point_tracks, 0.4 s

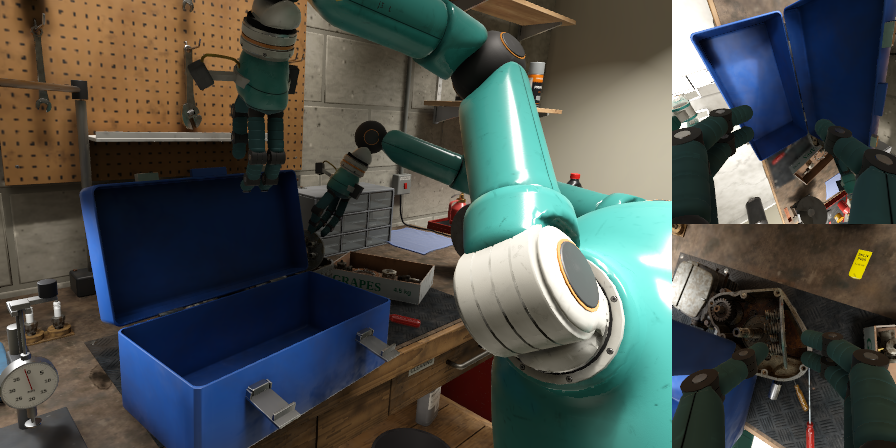R -42 8 1069, -51 85 16, 37 4 93, 31, tips 0 -24 146, 12 24 146, -12 24 146. L -114 -78 609, -25 78 58, -41 -62 67, 60, tips 0 39 146, 12 -38 147, -12 -37 147. Camera 446, 5 -97 -23
0: (343.3, 181.1, 1.049)
1: (311.7, 226.0, 1.045)
2: (320.8, 226.8, 1.092)
3: (0.000, -0.024, 0.146)
4: (0.012, 0.024, 0.146)
5: (-0.012, 0.024, 0.146)
10: (261.4, 73.7, 0.539)
11: (238.3, 147.1, 0.635)
12: (256.1, 180.1, 0.582)
13: (0.000, 0.039, 0.146)
14: (0.012, -0.038, 0.147)
15: (-0.012, -0.037, 0.147)

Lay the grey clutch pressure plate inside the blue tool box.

0: (340.4, 186.4, 1.051)
1: (310.2, 231.3, 1.054)
2: (316.7, 231.7, 1.088)
3: (0.000, -0.014, 0.145)
4: (0.012, 0.018, 0.146)
5: (-0.012, 0.018, 0.146)
10: (261.4, 73.6, 0.539)
11: (238.3, 146.9, 0.635)
12: (256.2, 180.2, 0.582)
13: (0.000, 0.040, 0.145)
15: (-0.012, -0.038, 0.146)
